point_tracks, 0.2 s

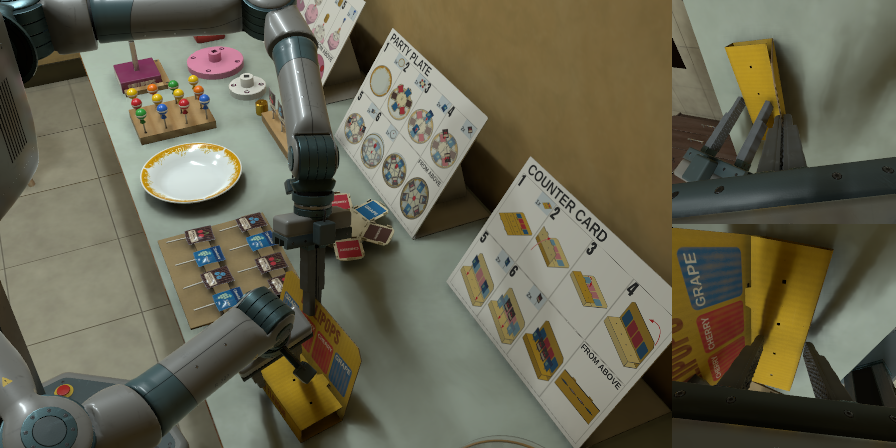R -101 245 1324, 0 44 90, -82 51 -25, 60. L -41 141 1325, -2 96 27, 82 -14 56, 1. Base. Camera 1091, -1 -76 -65
0: (270.2, 346.1, 1.216)
1: (295.3, 353.6, 1.334)
2: (255.8, 380.0, 1.314)
10: (311.6, 238.5, 1.293)
11: (316.1, 304.5, 1.331)
12: (305.8, 307.0, 1.319)
base: (0.000, 0.000, 0.000)

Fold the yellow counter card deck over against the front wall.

0: (272.4, 345.6, 1.218)
1: (297.3, 353.3, 1.336)
2: (258.1, 379.4, 1.316)
10: (300.9, 245.3, 1.288)
11: (310.1, 309.8, 1.330)
12: (300.1, 312.9, 1.320)
